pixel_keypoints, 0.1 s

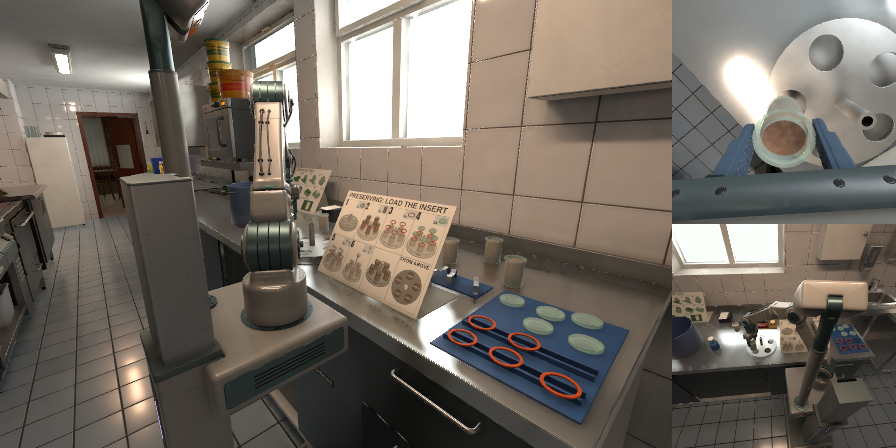R -194 -28 1226, 2 94 33, 100 -5 8, 57. Base. Camera 429, -3 -97 -25

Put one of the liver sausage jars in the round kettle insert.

R450450499443495500460494499 B500500500
